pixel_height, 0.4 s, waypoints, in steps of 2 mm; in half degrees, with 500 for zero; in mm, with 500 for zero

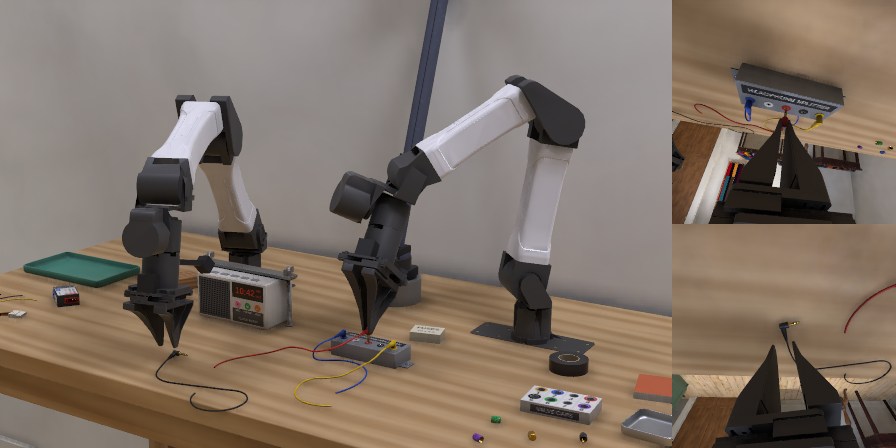R -265 605 1673, -7 98 -17, 96 2 -29, 22. L 52 583 1676, -30 82 -49, 86 1 -50, 7. Camera 1438, 0 24 97, 100 0 0

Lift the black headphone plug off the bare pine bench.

R168339416500500500500 L368326426499501500493
